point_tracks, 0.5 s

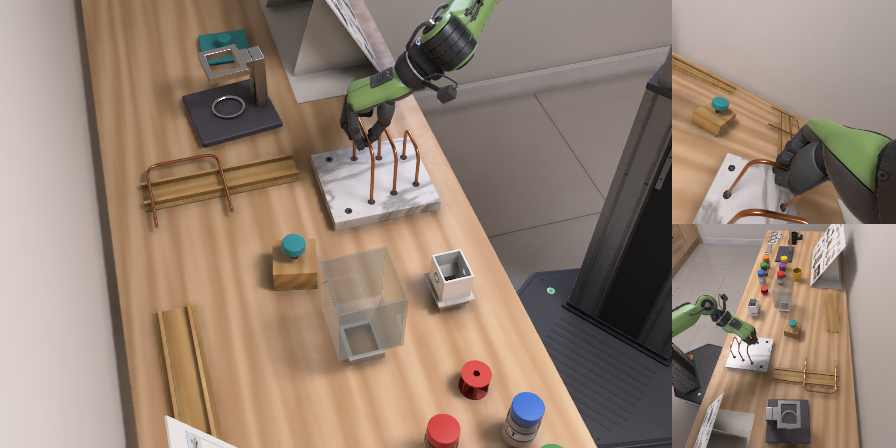R 45 -141 1369, -12 68 72, -99 -7 -9, 0, tips 15 41 124, 24 50 125, 6 51 125, -10 41 61. Base. Camera 1067, 0 -66 -76
0: (372.9, 81.2, 1.282)
1: (367.9, 139.5, 1.370)
2: (356.1, 138.5, 1.368)
3: (0.015, 0.041, 0.124)
4: (0.024, 0.050, 0.125)
5: (0.006, 0.051, 0.125)
6: (-0.010, 0.041, 0.061)
base: (0.000, 0.000, 0.000)

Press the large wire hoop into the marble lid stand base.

0: (375.8, 70.8, 1.276)
1: (369.0, 130.1, 1.363)
2: (357.2, 128.9, 1.361)
3: (0.016, 0.043, 0.123)
4: (0.024, 0.048, 0.124)
5: (0.006, 0.051, 0.124)
